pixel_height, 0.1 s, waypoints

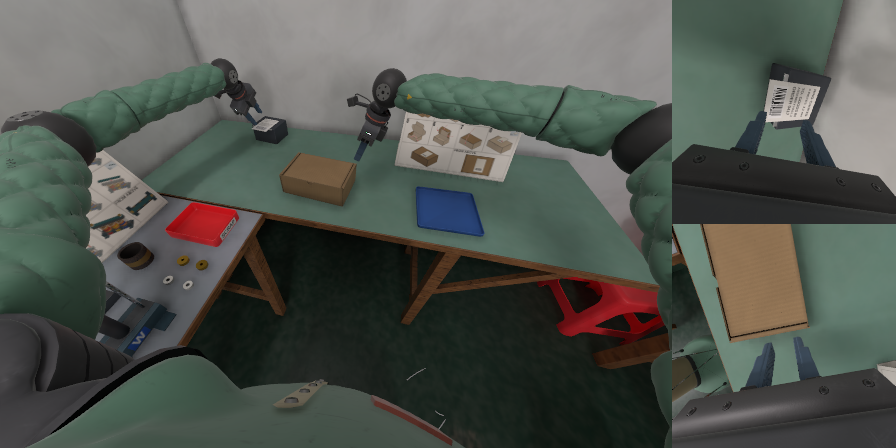R 77 398 662, -29 95 10, 31 0 95, 28. L -341 410 981, 18 86 47, 31 -51 80, 48. Base. Camera 546, 0 75 66, 100 0 0

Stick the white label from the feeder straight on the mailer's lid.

R358153149499500499500 L256119119 B500500500
